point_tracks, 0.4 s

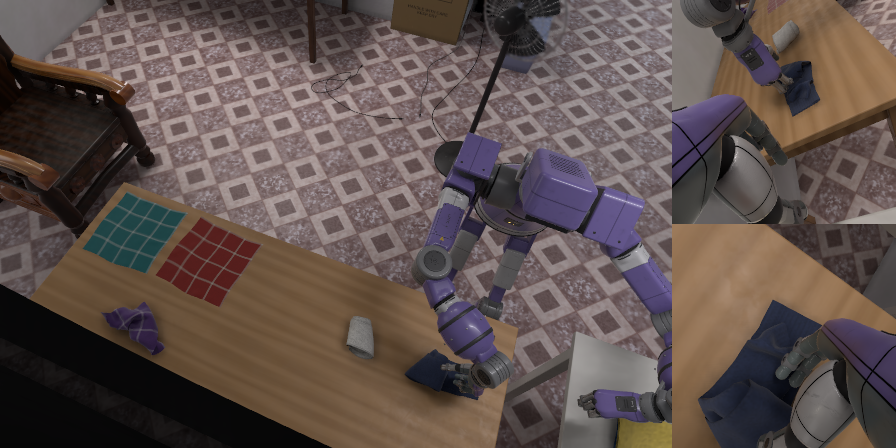R 331 427 1277, -63 12 76, 65 62 44, 56, tips 15 11 125, 24 82 126, 6 83 125, -10 40 66. L 658 466 1146, -1 52 85, 98 16 -8, 24, tips 15 -19 124, 15 -74 125, 7 -43 74, -10 -40 66. Base. Camera 2184, 1 -52 -86
0: (488.6, 378.6, 1.185)
1: (443.7, 366.2, 1.260)
2: (457.9, 378.9, 1.293)
3: (0.015, 0.011, 0.125)
4: (0.024, 0.082, 0.126)
5: (0.006, 0.083, 0.125)
6: (-0.010, 0.040, 0.066)
10: (618.3, 396.0, 1.043)
11: (601.2, 406.6, 1.144)
12: (583.4, 403.4, 1.147)
13: (0.015, -0.019, 0.124)
14: (0.015, -0.074, 0.125)
15: (0.007, -0.043, 0.074)
16: (-0.010, -0.040, 0.066)
base: (0.000, 0.000, 0.000)

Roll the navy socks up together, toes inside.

0: (482.2, 371.3, 1.158)
1: (441.3, 363.0, 1.252)
2: (460.7, 377.5, 1.269)
3: (0.015, 0.011, 0.124)
6: (-0.010, 0.041, 0.065)
10: (618.3, 396.0, 1.043)
11: (601.2, 406.6, 1.144)
12: (583.5, 403.4, 1.147)
